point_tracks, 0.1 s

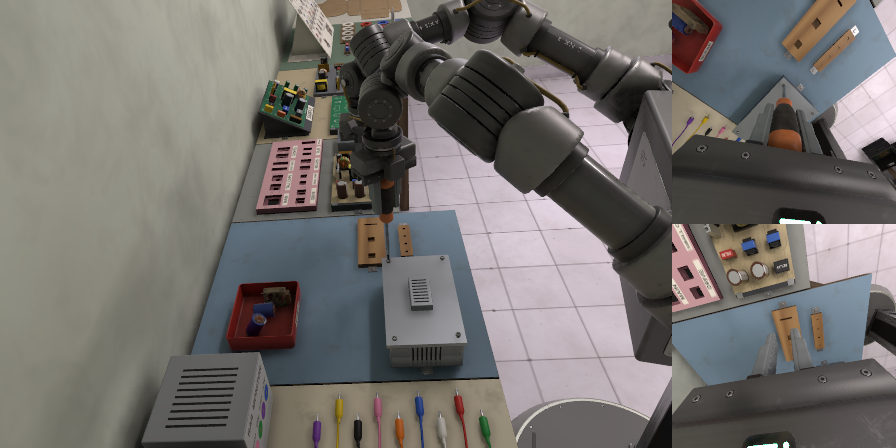R 73 -141 1173, 9 79 61, 100 -5 -8, 20. L 94 -39 956, 10 78 61, 87 -37 33, 29. Camera 782, -10 -79 -61
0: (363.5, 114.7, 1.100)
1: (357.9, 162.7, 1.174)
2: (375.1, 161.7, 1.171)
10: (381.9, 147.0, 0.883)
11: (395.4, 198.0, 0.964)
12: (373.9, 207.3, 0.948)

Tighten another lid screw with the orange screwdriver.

0: (363.8, 114.5, 1.099)
1: (358.1, 162.6, 1.174)
2: (375.3, 161.6, 1.171)
10: (382.4, 146.7, 0.882)
11: (387.5, 199.5, 0.962)
12: (382.6, 205.3, 0.949)
